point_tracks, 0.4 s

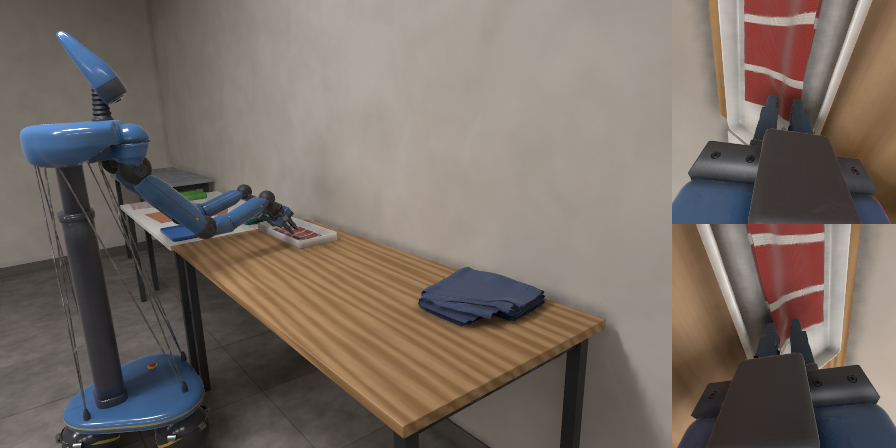R -205 27 2264, 48 63 61, 61 -74 29, 19. L -316 -9 2427, 61 67 42, -64 73 -24, 19. Base. Camera 628, -5 -97 -24
0: (278.4, 212.5, 2.191)
1: (289.5, 231.8, 2.258)
2: (294.8, 225.7, 2.270)
10: (257.5, 205.2, 2.377)
11: (270.8, 224.1, 2.422)
12: (276.0, 218.5, 2.432)
base: (0.000, 0.000, 0.000)

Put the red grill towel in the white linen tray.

0: (274.8, 209.3, 2.175)
1: (286.2, 228.8, 2.242)
2: (291.5, 222.7, 2.253)
10: (253.6, 202.0, 2.366)
11: (267.0, 221.1, 2.411)
12: (272.2, 215.5, 2.420)
